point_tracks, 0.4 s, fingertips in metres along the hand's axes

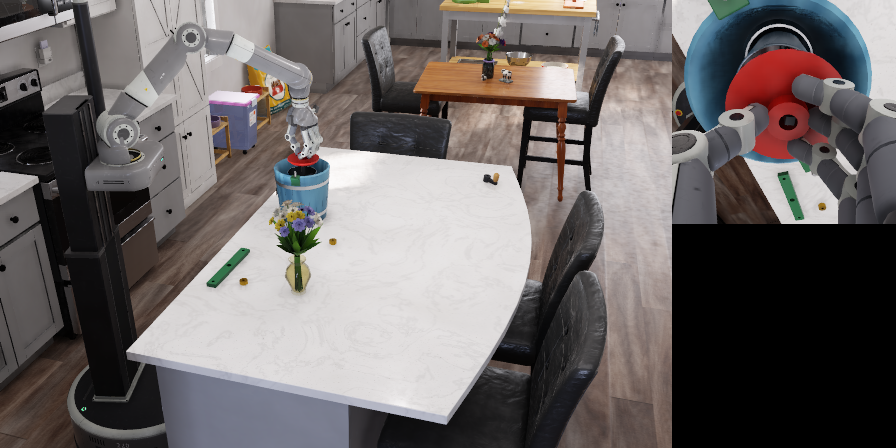R -123 -270 2653, 3 90 44, 79 25 -56, 31, tips 0 -25 175, 30 15 175, 0 30 179, -30 15 175. Base. Camera 1234, -1 -89 -46
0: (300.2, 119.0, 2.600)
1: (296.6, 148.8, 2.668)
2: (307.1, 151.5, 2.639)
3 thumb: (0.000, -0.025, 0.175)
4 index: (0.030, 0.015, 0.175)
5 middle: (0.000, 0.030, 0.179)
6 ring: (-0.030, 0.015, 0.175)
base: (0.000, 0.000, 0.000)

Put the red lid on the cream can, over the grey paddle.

0: (299.6, 121.5, 2.606)
1: (297.6, 151.5, 2.669)
2: (305.1, 153.5, 2.649)
3 thumb: (0.000, -0.010, 0.171)
5 middle: (0.000, 0.007, 0.172)
6 ring: (-0.030, 0.013, 0.174)
base: (0.000, 0.000, -0.001)
